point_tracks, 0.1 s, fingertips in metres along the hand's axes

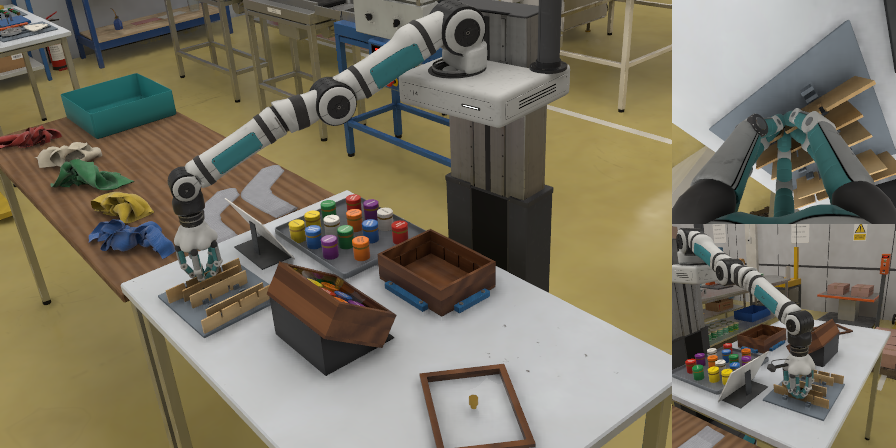R -335 126 1946, 10 88 47, 60 33 -73, 11, tips 0 -9 148, 12 -4 148, 9 13 146, -9 13 146, -12 -4 148. Base. Camera 1044, -10 -87 -48
0: (193.6, 231.5, 1.889)
1: (199.6, 270.6, 1.957)
2: (205.4, 275.1, 1.935)
3 thumb: (0.000, -0.009, 0.148)
4 index: (0.012, -0.004, 0.148)
5 middle: (0.009, 0.013, 0.146)
6 ring: (-0.009, 0.013, 0.146)
7 little: (-0.012, -0.004, 0.148)
base: (0.000, 0.000, 0.000)

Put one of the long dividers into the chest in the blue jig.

0: (193.9, 231.8, 1.889)
1: (200.2, 271.1, 1.956)
2: (205.5, 275.2, 1.936)
3 thumb: (0.000, -0.004, 0.147)
4 index: (0.003, -0.001, 0.149)
5 middle: (0.010, 0.013, 0.146)
7 little: (-0.004, -0.001, 0.148)
